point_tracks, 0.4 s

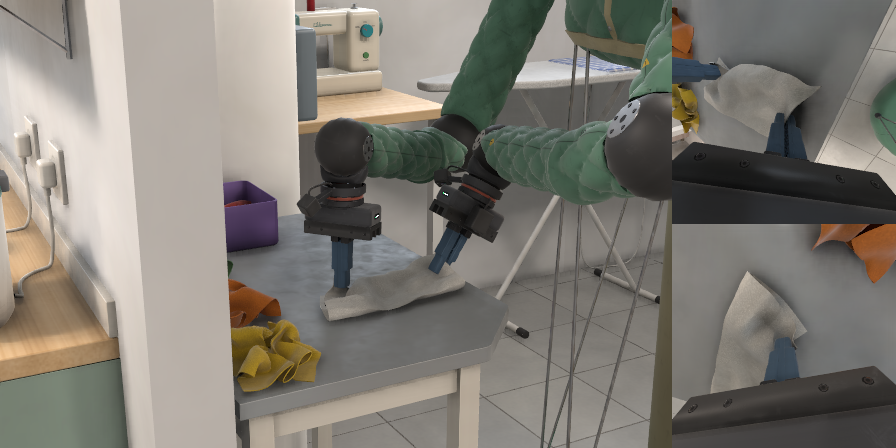R 9 86 1506, -1 97 24, -91 -11 40, 0. L 166 69 1553, -47 88 4, 77 38 51, 2. Base. Camera 560, -2 -96 -30
0: (341.9, 202.9, 1.477)
1: (346.9, 278.9, 1.502)
2: (335.2, 277.2, 1.510)
10: (473.5, 199.6, 1.549)
11: (443.3, 268.2, 1.559)
12: (433.3, 263.2, 1.548)
base: (0.000, 0.000, 0.000)

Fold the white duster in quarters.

0: (336.4, 214.2, 1.479)
1: (341.3, 289.9, 1.504)
2: (329.6, 288.2, 1.512)
10: (473.4, 199.8, 1.549)
11: (442.7, 268.2, 1.558)
12: (433.7, 263.6, 1.548)
